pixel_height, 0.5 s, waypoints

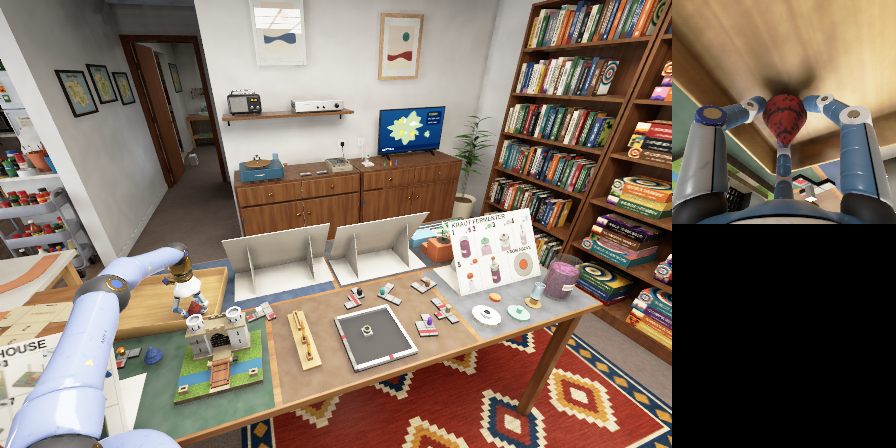R -543 765 774, 0 100 0, 71 0 71, 47, tips 0 -31 146, 28 16 146, -27 15 146. Base. Camera 801, -1 47 88, 100 2 0

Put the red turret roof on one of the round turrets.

R182276194501438499485t500509497i489493496m510494497
